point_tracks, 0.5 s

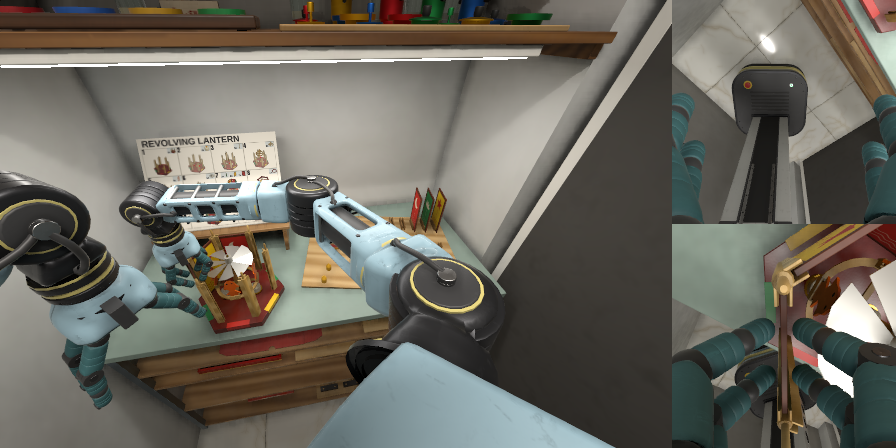R -352 125 598, -3 73 68, 76 -43 49, 10, tips 19 -13 131, 19 13 131, -19 13 131, -19 -14 131. L -262 165 339, 0 78 63, 50 -55 67, 112, tips 19 66 131, 19 -66 131, -19 -66 131, -19 66 131. Base. Head -60 39. Camera 1457, 0 -77 -63
0: (171.7, 240.6, 0.516)
1: (186.1, 277.0, 0.591)
2: (199.0, 270.4, 0.606)
3: (0.019, -0.013, 0.131)
4: (0.019, 0.013, 0.131)
5: (-0.019, 0.013, 0.131)
6: (-0.019, -0.014, 0.131)
10: (94.0, 288.9, 0.263)
11: (190.3, 304.3, 0.383)
12: (92.6, 387.6, 0.295)
13: (0.019, 0.066, 0.131)
14: (0.019, -0.066, 0.131)
15: (-0.019, -0.066, 0.131)
16: (-0.019, 0.066, 0.131)
base: (0.000, 0.000, 0.000)
head: (-1.044, 0.684)

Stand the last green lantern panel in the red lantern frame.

0: (160.4, 221.4, 0.483)
1: (176.9, 262.6, 0.557)
2: (191.3, 255.8, 0.573)
3: (0.019, -0.013, 0.130)
10: (94.3, 288.9, 0.263)
11: (190.4, 304.3, 0.383)
12: (92.7, 387.6, 0.295)
head: (-1.041, 0.685)
